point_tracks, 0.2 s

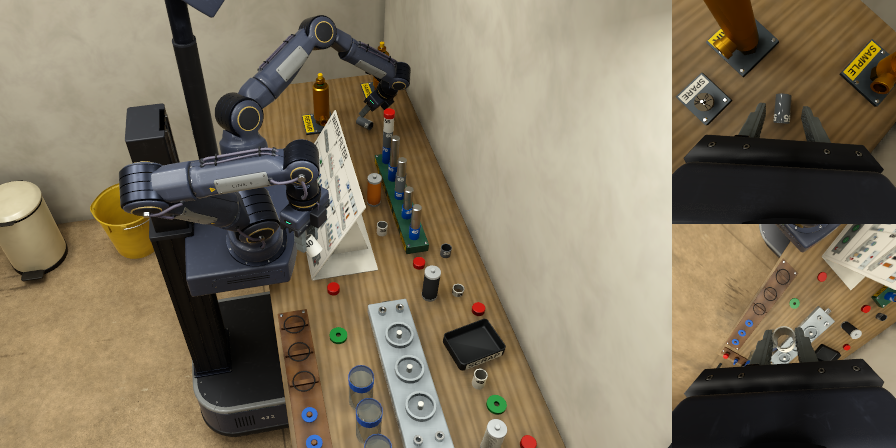R -62 36 1368, 2 68 73, 57 -61 55, 31. L 113 -399 2199, -40 32 86, 65 -56 51, 52. Base. Camera 1416, -2 -68 -73
0: (303.4, 200.1, 1.281)
1: (299.3, 246.8, 1.354)
2: (313.3, 232.2, 1.382)
10: (383.5, 91.2, 2.096)
11: (373.8, 103.6, 2.217)
12: (360.9, 113.2, 2.181)
base: (0.000, 0.000, 0.000)

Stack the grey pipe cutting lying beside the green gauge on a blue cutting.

0: (303.3, 200.0, 1.281)
1: (303.5, 242.3, 1.363)
2: (309.0, 236.6, 1.374)
10: (388.4, 97.6, 2.097)
11: (374.8, 104.8, 2.217)
12: (361.9, 114.4, 2.180)
